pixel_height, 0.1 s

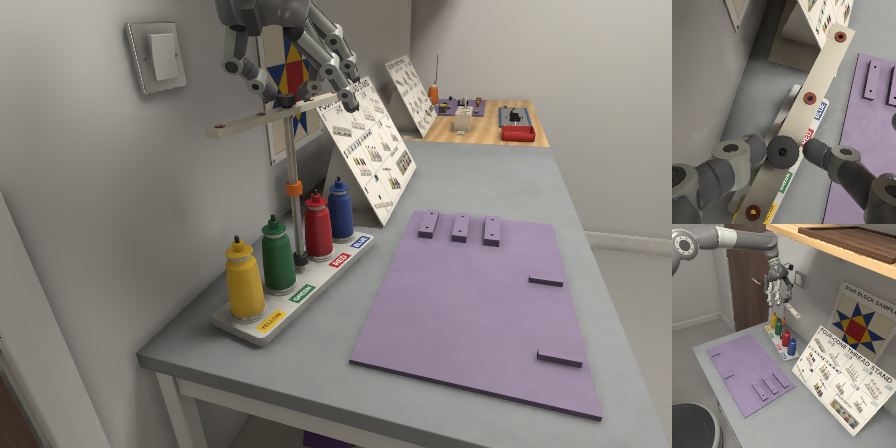R -76 79 609, 6 86 51, 99 -1 -11, 29, tips 0 -27 175, 30 94 176, 0 26 178, -30 96 176. Base. Camera 404, -2 44 90, 100 4 0

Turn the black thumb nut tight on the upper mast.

R284086326500470501501t500499500i500506498m500501500r500506497
